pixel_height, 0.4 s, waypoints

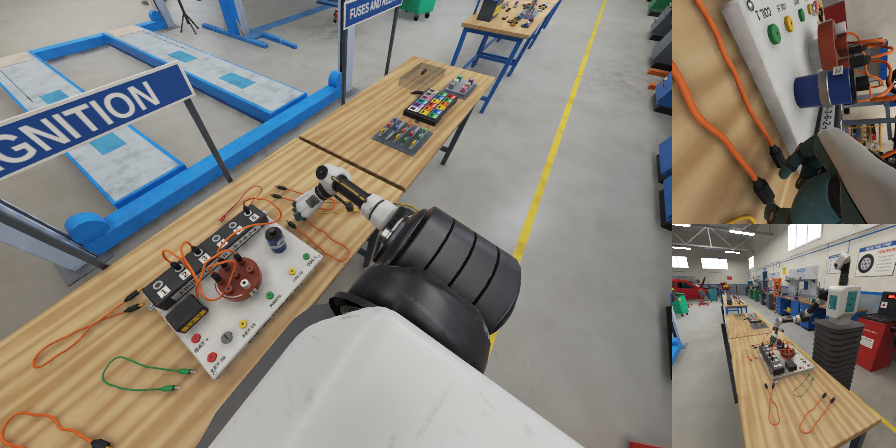R -135 701 534, -44 82 36, -63 0 -77, 17, tips 15 25 125, 15 69 125, 6 44 75, -10 40 66, -21 39 60. Base. Head -52 55. Camera 736, 0 82 57, 100 0 0

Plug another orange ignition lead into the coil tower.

R301215014500500500499t500500500i499499500m500500500r500500500l500500500 B500500500
